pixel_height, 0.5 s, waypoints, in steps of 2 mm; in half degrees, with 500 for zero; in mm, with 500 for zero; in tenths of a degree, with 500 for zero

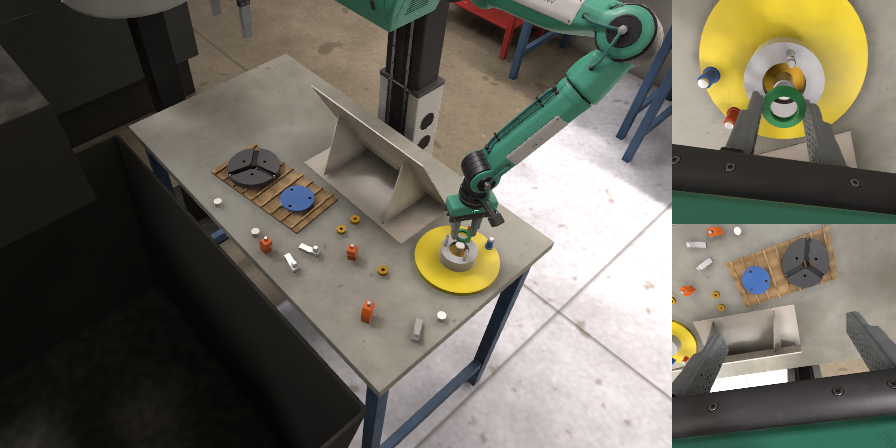R -231 623 1110, 0 100 0, -65 0 76, 110. L 309 1047 860, 0 100 0, -98 0 -20, 38. Base. Camera 2023, 0 76 65, 100 1 0

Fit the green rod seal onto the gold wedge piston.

R230019700 L462234482500500499490
